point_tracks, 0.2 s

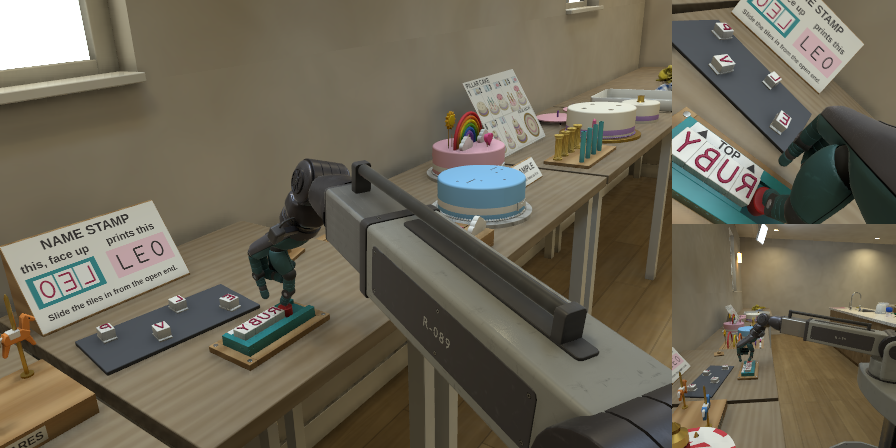R -103 117 998, 7 94 33, -77 -15 61, 12, tips 15 26 122, 15 70 123, 7 36 87, -9 31 78, -18 32 70. Base. Camera 1358, -6 -94 -34
0: (265.2, 225.8, 0.959)
1: (280.1, 295.9, 0.988)
2: (266.4, 291.5, 1.008)
3: (0.015, 0.026, 0.122)
4: (0.015, 0.070, 0.123)
5: (0.007, 0.036, 0.087)
6: (-0.009, 0.031, 0.078)
7: (-0.018, 0.032, 0.070)
base: (0.000, 0.000, 0.000)

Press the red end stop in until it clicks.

0: (264.9, 222.6, 0.956)
1: (279.6, 292.9, 0.987)
2: (265.0, 288.0, 1.008)
3: (0.016, 0.024, 0.124)
4: (0.015, 0.069, 0.123)
5: (0.007, 0.035, 0.086)
6: (-0.009, 0.032, 0.077)
7: (-0.017, 0.032, 0.071)
